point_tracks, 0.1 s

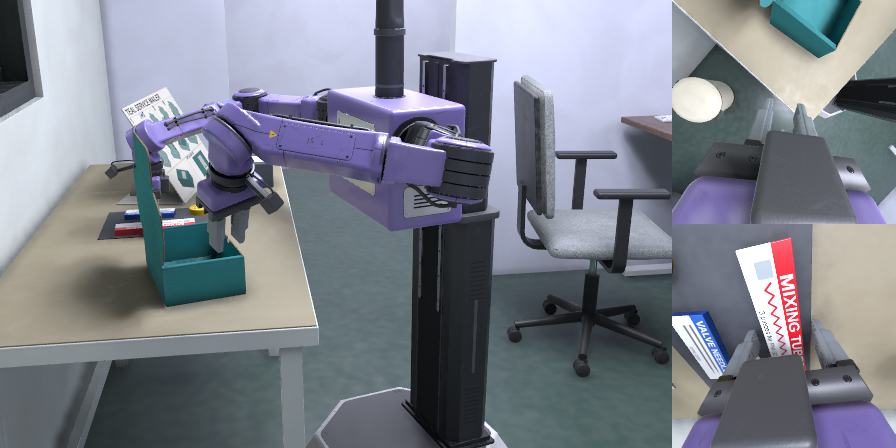R -446 -2 1855, 1 95 31, 22 30 -93, 76. L -180 23 1255, -14 74 66, 76 -35 55, 32. Base. Camera 585, -2 -95 -31
0: (148.1, 174.5, 1.818)
1: (152.7, 216.4, 1.899)
2: (152.4, 228.1, 1.810)
10: (229.8, 180.1, 1.176)
11: (239.2, 231.1, 1.269)
12: (212.9, 242.3, 1.240)
base: (0.000, 0.000, 0.000)

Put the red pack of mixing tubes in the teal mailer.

0: (148.2, 176.3, 1.819)
1: (152.9, 219.9, 1.886)
2: (152.5, 227.9, 1.826)
10: (229.9, 180.1, 1.176)
11: (239.3, 231.1, 1.269)
12: (213.0, 242.2, 1.240)
